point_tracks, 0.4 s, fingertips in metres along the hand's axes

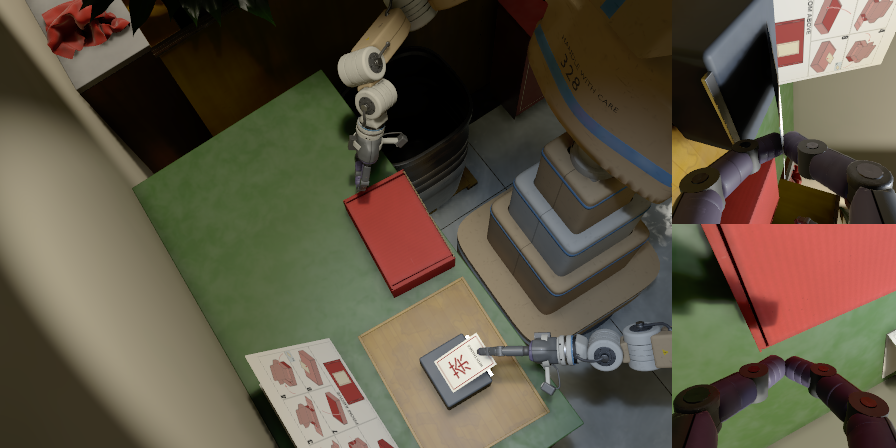R 53 -93 1679, -12 69 72, 12 73 -68, 0, tips 0 -7 146, 0 7 146. L 309 264 1536, -92 8 39, -40 -16 -90, 0, tips 0 5 145, 0 -6 146. Base. Camera 2549, -14 -33 -93
0: (366.5, 141.1, 1.593)
1: (357.8, 178.7, 1.686)
2: (359.0, 184.8, 1.672)
3 thumb: (0.000, -0.007, 0.146)
4 index: (0.000, 0.007, 0.146)
10: (543.7, 349.7, 1.489)
11: (483.1, 350.6, 1.527)
12: (485.2, 350.6, 1.545)
13 thumb: (0.000, 0.005, 0.145)
14 index: (0.000, -0.006, 0.146)
base: (0.000, 0.000, 0.000)

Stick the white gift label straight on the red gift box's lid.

0: (366.6, 141.1, 1.593)
1: (357.9, 178.7, 1.686)
2: (359.1, 184.8, 1.672)
3 thumb: (0.000, -0.004, 0.144)
4 index: (0.000, 0.004, 0.145)
10: (540.6, 349.9, 1.450)
11: (478.5, 350.3, 1.488)
12: (480.7, 350.3, 1.506)
13 thumb: (0.000, 0.000, 0.143)
14 index: (0.000, 0.001, 0.144)
